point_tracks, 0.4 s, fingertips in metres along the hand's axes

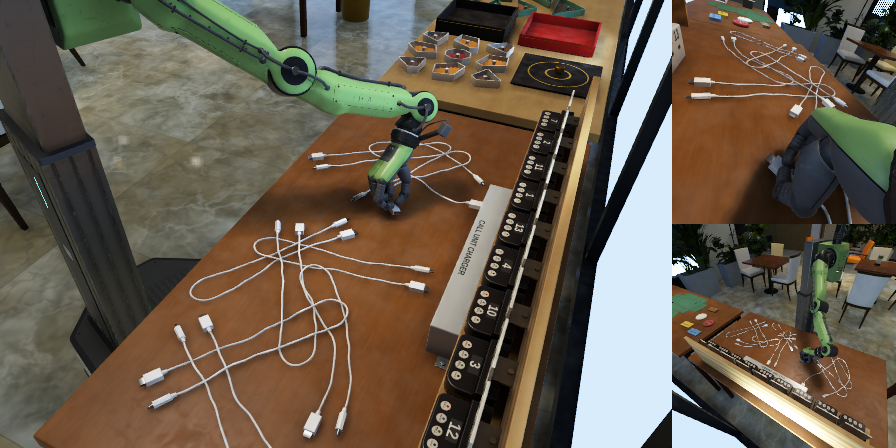R 128 -35 1155, 16 88 44, -83 36 -42, 0, tips 18 38 107, 19 56 108, 7 44 74, -10 41 66. Base. Camera 1536, 1 -76 -65
0: (386.8, 155.5, 1.101)
1: (396.8, 205.3, 1.159)
2: (389.6, 208.5, 1.150)
3 thumb: (0.018, 0.038, 0.107)
4 index: (0.019, 0.056, 0.108)
5 middle: (0.007, 0.044, 0.074)
6 ring: (-0.010, 0.041, 0.066)
base: (0.000, 0.000, 0.000)

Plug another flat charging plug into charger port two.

0: (386.0, 155.7, 1.102)
1: (395.7, 205.6, 1.159)
2: (388.4, 208.8, 1.151)
